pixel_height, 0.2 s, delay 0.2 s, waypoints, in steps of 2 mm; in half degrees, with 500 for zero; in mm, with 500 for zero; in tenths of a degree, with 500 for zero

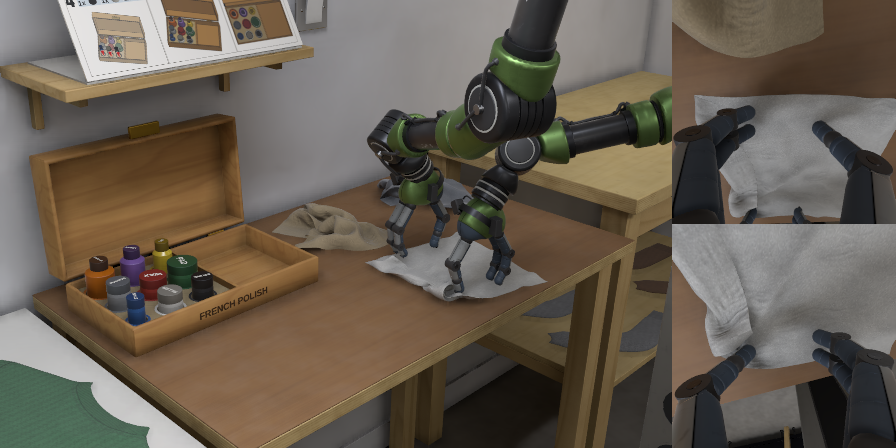R 258 682 1370, 2 100 2, 86 -2 52, 62, tips 0 -40 145, 12 39 147, -12 39 147. L 165 683 1526, -2 100 -2, 86 3 51, 63, tips 0 40 145, 12 -39 147, -12 -39 147. Base. Camera 1527, 0 39 92, 100 -1 0

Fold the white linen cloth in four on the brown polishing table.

R476285417499500500499t500499500i500500500m500499500 L417248417500500500499t500500500i500500500m500499500 B500500500
